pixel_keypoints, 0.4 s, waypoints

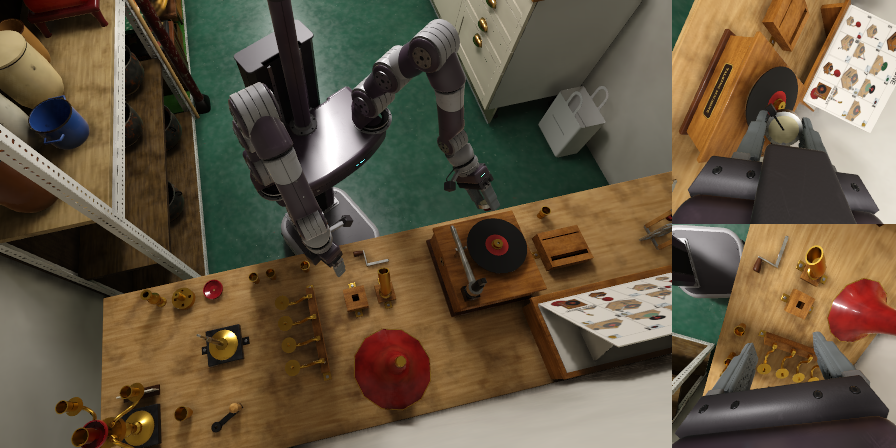R -19 106 1088, 17 48 86, 72 53 -44, 78. L 441 -58 1141, 55 77 33, 36 14 -92, 47. Base. Camera 1289, -5 -40 -92

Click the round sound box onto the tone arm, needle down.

R487526500483541499509570499 L628419507653471507639468499 B500500500
